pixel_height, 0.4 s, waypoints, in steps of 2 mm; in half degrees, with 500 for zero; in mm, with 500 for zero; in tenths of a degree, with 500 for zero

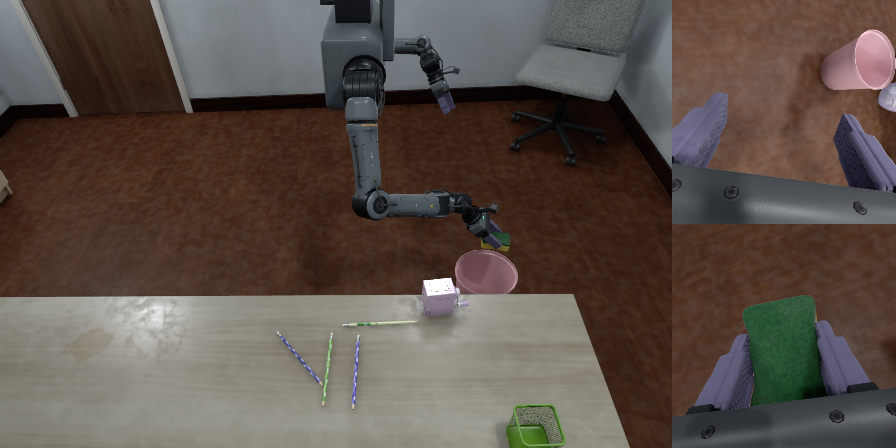R 486 1308 1228, 69 70 -18, -24 -1 -97, 54. L 405 1157 1861, 38 79 -48, -38 -33 -86, 94. Base. Camera 1768, -5 70 72, 100 7 0

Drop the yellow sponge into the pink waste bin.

R490253183501492503499 L448108305 B500500500
